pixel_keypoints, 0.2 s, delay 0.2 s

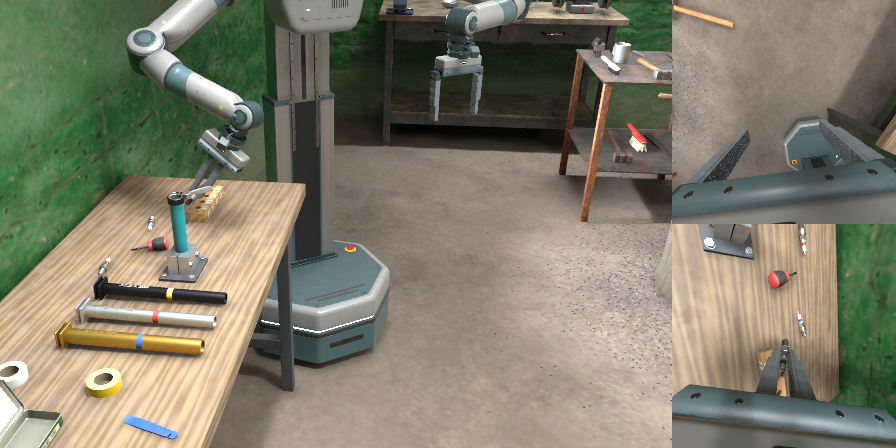R -373 -89 1840, -56 72 41, -77 -64 6, 15. L 345 -325 1993, 0 89 45, -89 20 -40, 128. Base. Camera 849, 0 -89 -45

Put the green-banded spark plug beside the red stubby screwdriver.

R389419499361472474357466479 L620272500595338500637328500 B500500500
